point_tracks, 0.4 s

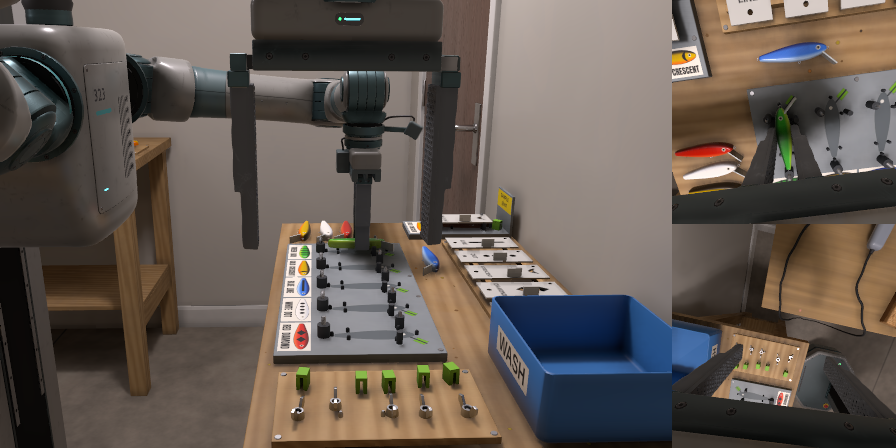R 5 3 462, -1 96 28, -99 2 -11, 128. L 44 28 1051, -1 96 28, 5 29 -96, 23. Base. Camera 350, 0 -96 -28
0: (343.5, 66.2, 0.428)
1: (435.2, 225.1, 0.469)
2: (244.4, 229.3, 0.454)
10: (361.7, 171.7, 1.017)
11: (361.3, 242.8, 1.030)
12: (359.1, 235.2, 1.071)
base: (0.000, 0.000, 0.000)

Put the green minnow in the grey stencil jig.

0: (343.3, 66.0, 0.428)
1: (435.0, 224.9, 0.470)
2: (244.2, 229.1, 0.454)
10: (361.0, 176.2, 1.019)
11: (361.0, 246.4, 1.036)
12: (359.1, 239.9, 1.070)
